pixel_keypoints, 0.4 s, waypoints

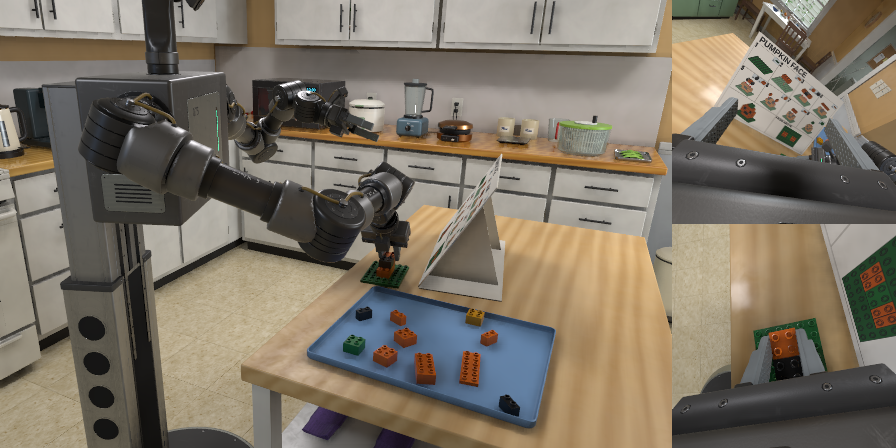R 136 77 1318, 17 60 78, 95 12 -30, 31. L 101 -261 1464, 89 39 -22, -20 -10 -97, 110. Camera 537, 2 -95 -32

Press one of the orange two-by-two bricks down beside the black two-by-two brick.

R547503500538542502565547498 L497340500
